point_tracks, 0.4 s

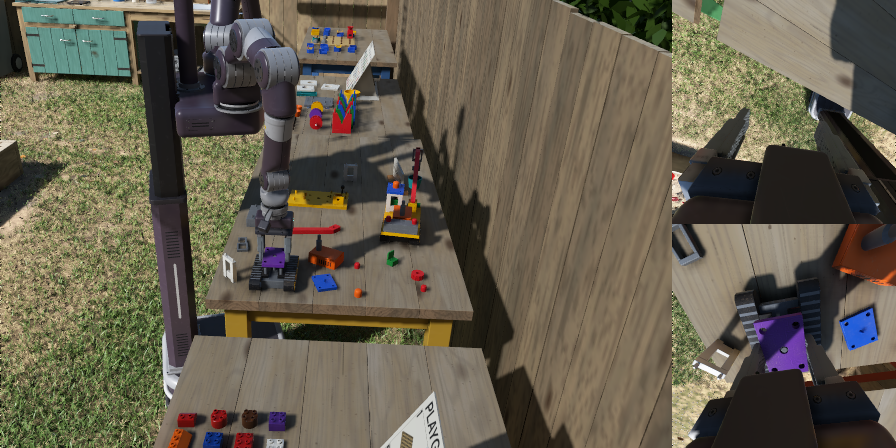R -162 83 1581, -5 88 47, 100 5 1, 57. L -314 -541 2331, -4 89 46, 26 45 -85, 94. Base. Camera 1677, 4 -89 -46
0: (273.6, 213.8, 1.525)
1: (259.1, 253.5, 1.580)
2: (288.3, 254.8, 1.581)
10: (253.9, 53.2, 2.276)
11: (256.8, 88.3, 2.282)
12: (252.5, 80.9, 2.379)
base: (0.000, 0.000, 0.000)

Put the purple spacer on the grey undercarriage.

0: (273.6, 218.9, 1.531)
1: (261.0, 258.3, 1.586)
2: (286.3, 259.5, 1.587)
10: (253.9, 53.2, 2.275)
11: (256.8, 88.3, 2.282)
12: (252.5, 80.9, 2.379)
